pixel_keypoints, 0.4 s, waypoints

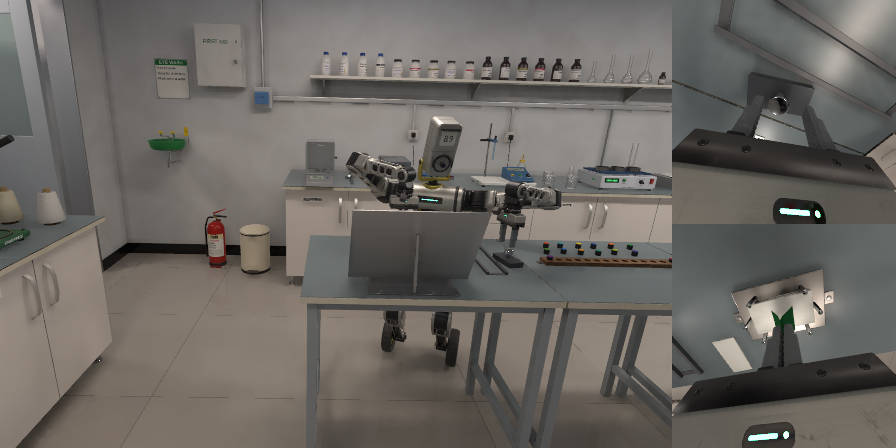R 272 4 1696, -3 95 30, -100 -3 -2, 3. L 672 69 1615, -4 96 29, -22 -29 93, 55. Base. Camera 605, 3 -96 -29

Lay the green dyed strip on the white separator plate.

R567463503566505502564505502 L678482498667521498679530498 B500500500
